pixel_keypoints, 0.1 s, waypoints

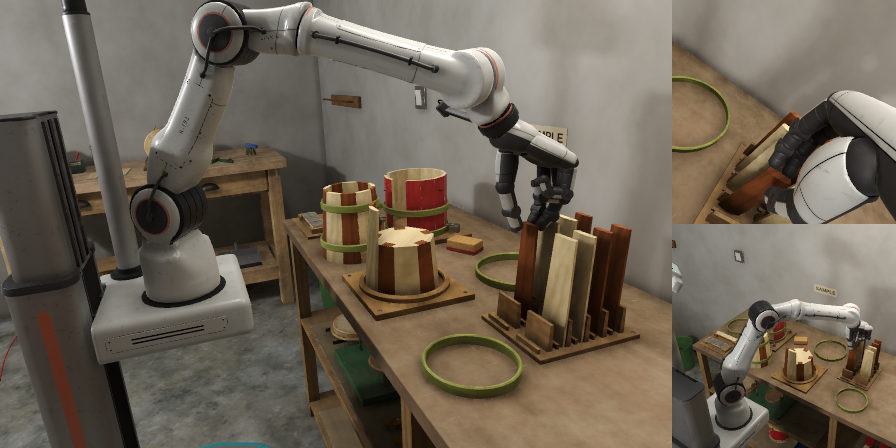R 349 -8 893, 7 95 30, 96 -15 25, 22, tips 21 45 177, 34 88 178, 9 88 178, -14 57 94, -30 56 84. Base. Camera 494, -8 -95 -30

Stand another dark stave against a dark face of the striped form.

R686404501674503502692499500t499500500i500499500m500500499r500499499l500500500 B500500500
